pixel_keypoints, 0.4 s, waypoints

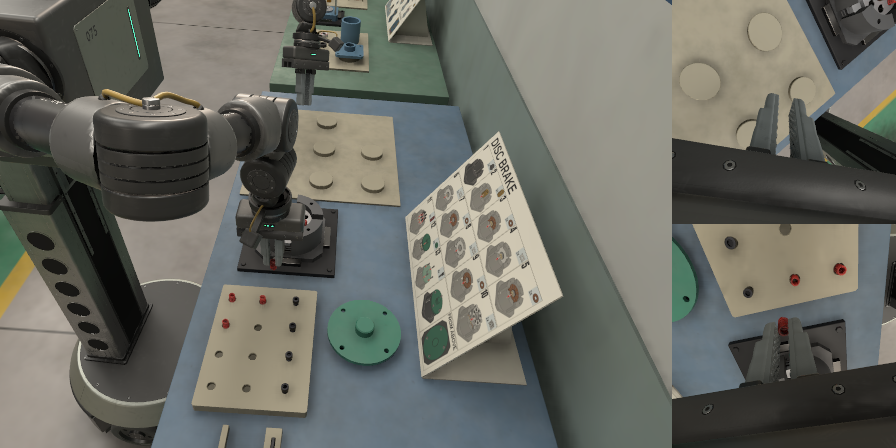R -116 62 852, -7 72 70, -100 -7 -2, 10. L -79 -304 1138, -8 95 32, -72 17 -67, 12. Base. Camera 769, 6 -71 -70

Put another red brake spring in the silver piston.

R462405621469477610456475610 L470237500 B500500500
